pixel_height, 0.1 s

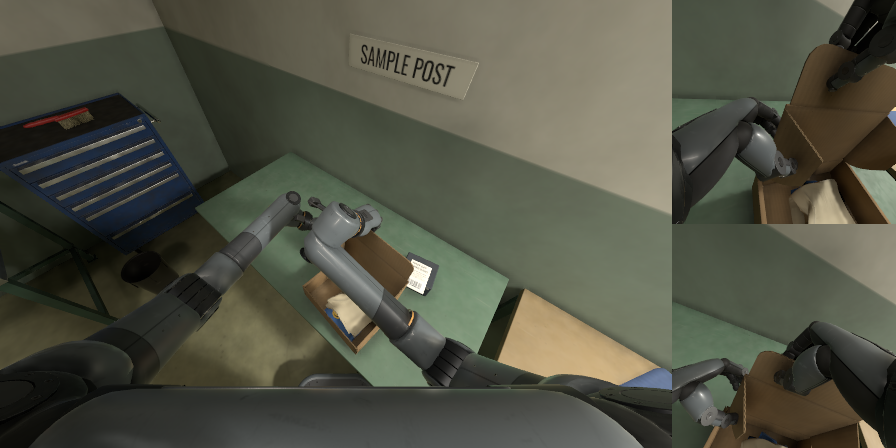R 67 524 394, -3 97 23, 79 -11 60, 0, tips 17 38 123, 24 51 124, 6 53 124, -13 54 121. L 23 635 407, 54 60 -59, -73 -2 -69, 40, tips 16 -21 123, 26 -76 125, 6 -79 124, -16 -80 121. Base. Head 0 52. Camera 835, 0 79 61, 100 0 0

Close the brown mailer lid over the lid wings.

R358227313500501500501t505520492i499490496m500496498r501492496 L343244201499499500497t501504500i500499500m500502500r500502500 B500500500
